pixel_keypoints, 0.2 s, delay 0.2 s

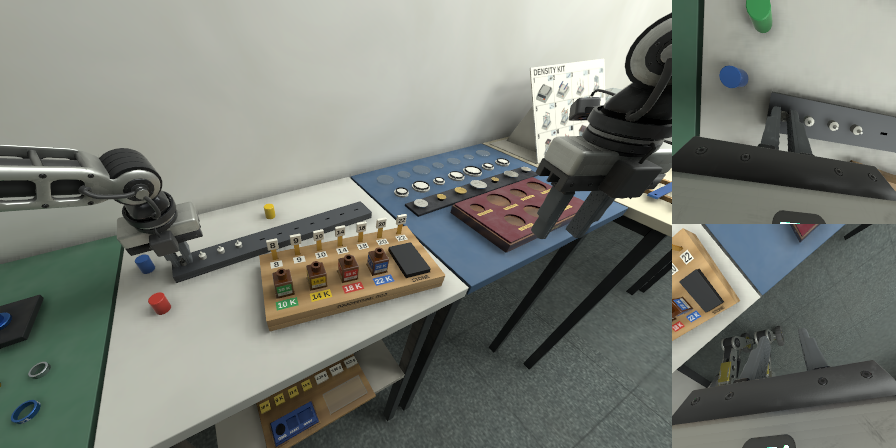R 308 5 373, 0 78 63, 100 -3 3, 40. L -302 67 531, -10 63 77, 90 -28 34, 11. Base. Camera 1240, 0 -78 -63

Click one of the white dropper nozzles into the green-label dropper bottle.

R777379499 L316459422350525434338530441 B500500500
